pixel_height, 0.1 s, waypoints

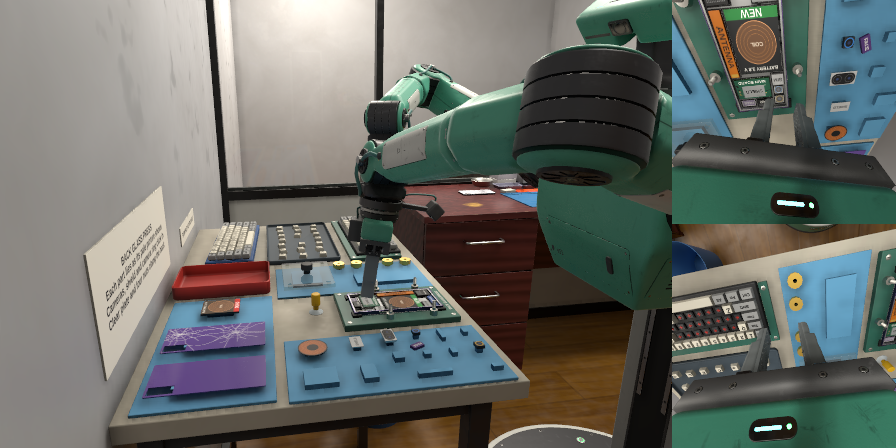R 104 260 993, 0 100 0, 15 0 -99, 36. L 50 315 722, -14 99 -6, -10 -8 -99, 25. Base. Camera 377, 0 27 96, 100 1 0

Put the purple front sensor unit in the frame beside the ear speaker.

R383213117501500501500 L400303062499565487500 B500500500
